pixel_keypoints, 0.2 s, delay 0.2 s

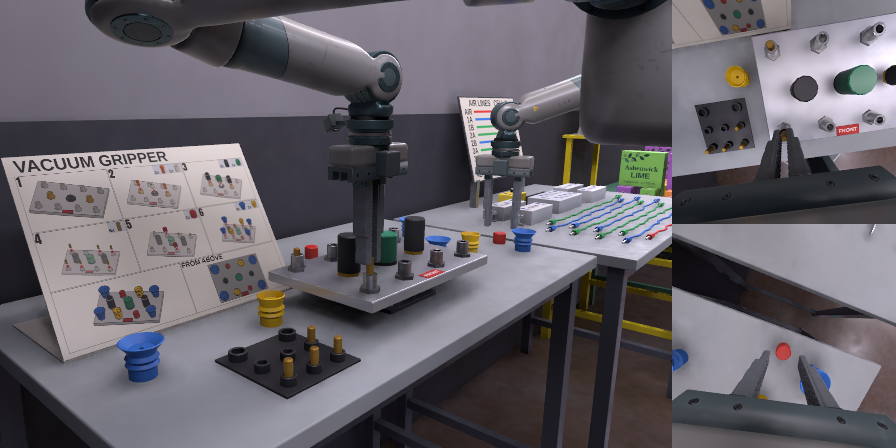R 410 -4 1376, 0 98 21, 86 10 -49, 52. L 48 47 835, 0 98 21, 68 -15 72, 10. Base. Camera 340, 0 -98 -21

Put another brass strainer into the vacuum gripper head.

R665425500 L532442503535557499526560508 B500500500
